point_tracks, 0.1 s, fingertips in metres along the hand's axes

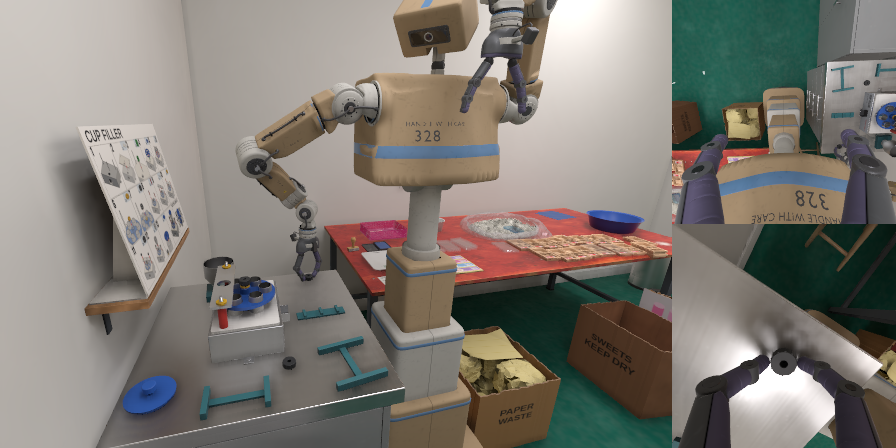R -97 181 1162, 0 95 30, 72 -21 66, 31, tips 0 -25 146, 0 23 147. L 350 -259 727, 0 95 30, -97 8 -24, 126, tips 0 75 146, 0 -74 147. Base. Camera 1409, 0 -95 -30
0: (306.9, 242.5, 1.126)
1: (301.9, 276.6, 1.145)
2: (313.1, 272.1, 1.179)
3 thumb: (0.000, -0.025, 0.146)
4 index: (0.000, 0.023, 0.147)
10: (501.7, 44.9, 0.691)
11: (464.5, 105.3, 0.710)
12: (520.9, 105.9, 0.745)
13 thumb: (0.000, 0.075, 0.146)
14 index: (0.000, -0.074, 0.147)
base: (0.000, 0.000, 0.000)

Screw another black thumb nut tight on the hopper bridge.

0: (306.9, 242.5, 1.126)
1: (302.8, 276.2, 1.148)
2: (312.3, 272.4, 1.177)
3 thumb: (0.000, -0.021, 0.146)
4 index: (0.000, 0.018, 0.147)
10: (501.8, 44.9, 0.691)
11: (464.6, 105.3, 0.710)
12: (520.9, 105.9, 0.745)
